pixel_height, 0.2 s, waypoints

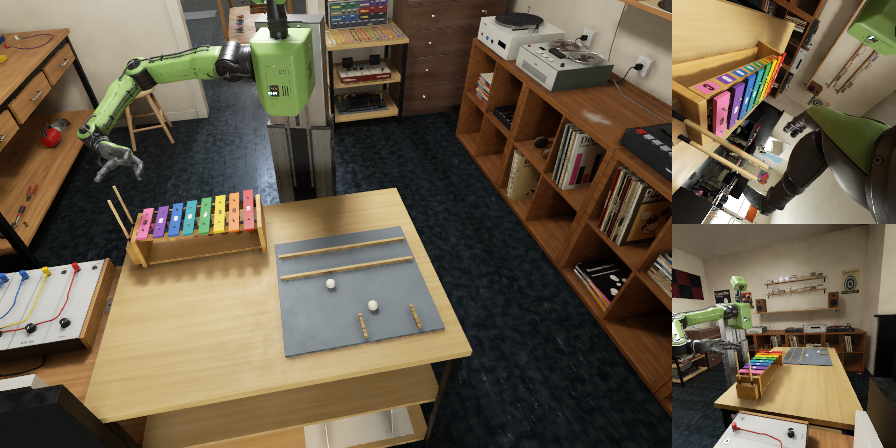R -687 711 1010, 18 13 -98, 98 3 18, 96, tips 15 -12 123, 24 106 124, 6 107 125, -10 40 66. Base. Camera 981, -2 68 74, 100 3 0

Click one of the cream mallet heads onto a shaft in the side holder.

R116177273500504497498t500511502i500492501m500495500r500500500 B500500500
